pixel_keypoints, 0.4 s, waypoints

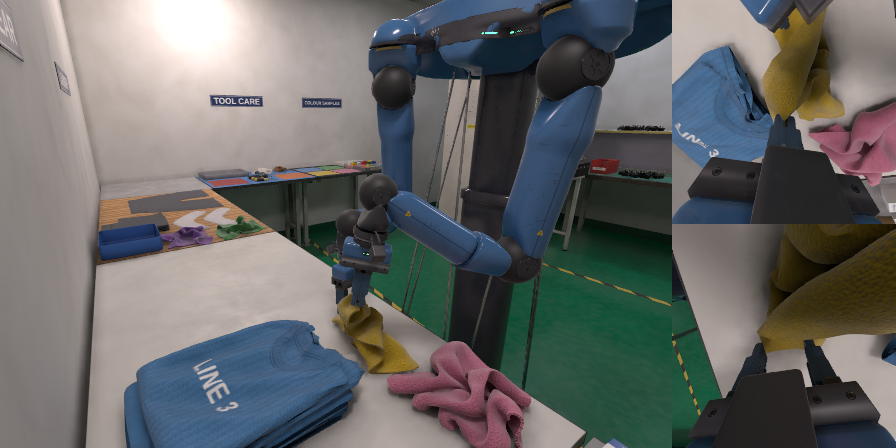R 39 215 890, 0 96 29, -70 21 -68, 54. L 46 155 709, -16 96 25, 98 18 -7, 4. Base. Camera 1278, -1 -96 -29

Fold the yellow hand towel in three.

R514565504523620504504636504 L531529500529611500514608500 B500500500
